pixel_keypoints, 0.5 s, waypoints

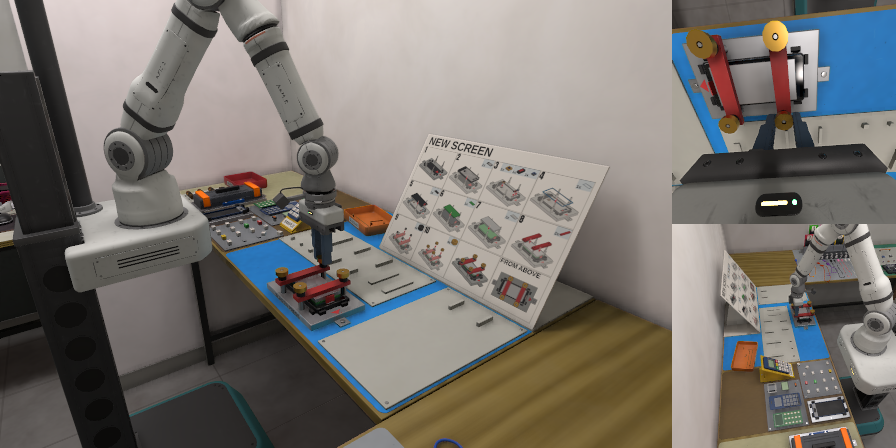R -29 70 955, 3 93 37, -54 -29 79, 24. Base. Camera 1305, -3 -93 -37

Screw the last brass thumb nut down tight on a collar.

R483469500481552504491542497 B500500500
